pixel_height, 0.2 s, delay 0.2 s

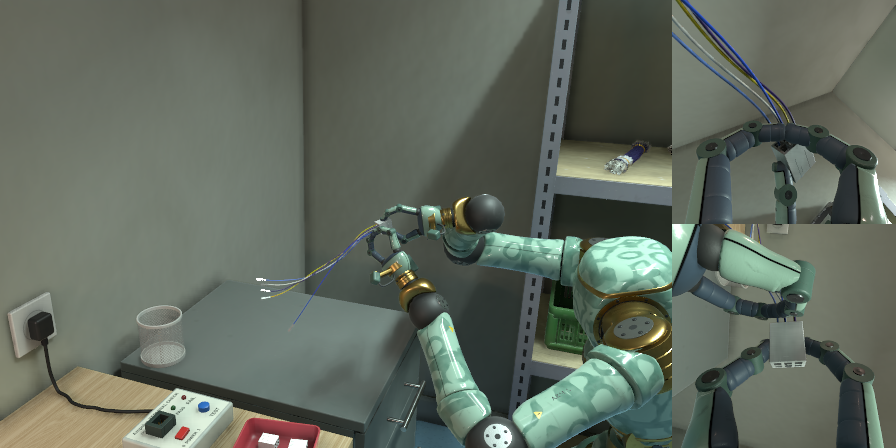R 91 379 1031, -98 17 10, -18 -97 -14, 14, tips 0 -11 95, 0 14 95. L 66 383 1019, -54 -65 54, 47 -76 -44, 0, tips 0 5 85, 0 -3 85. Camera 689, 0 34 94, 100 -1 0

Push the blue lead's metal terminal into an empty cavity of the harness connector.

R385225310500500500486t500530476i500460463 L370230307500500500500t500498498i500505497
